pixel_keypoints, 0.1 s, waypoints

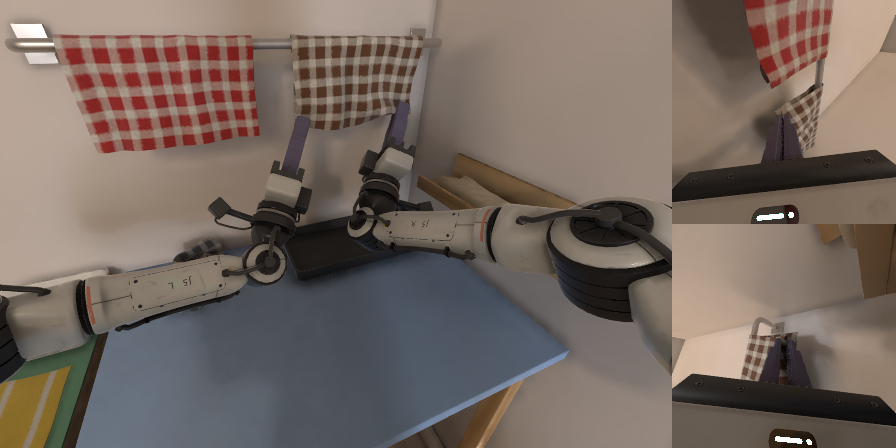R 128 -221 588, 27 -89 37, -25 30 92, 11. L -61 -175 532, 19 -92 35, 25 -30 -92, 2. Base. Head 0 32. Camera 428, 0 -85 -53

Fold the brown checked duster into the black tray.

R550406499565326505560339496 L449440497466348504464358494 B500500500 E500504
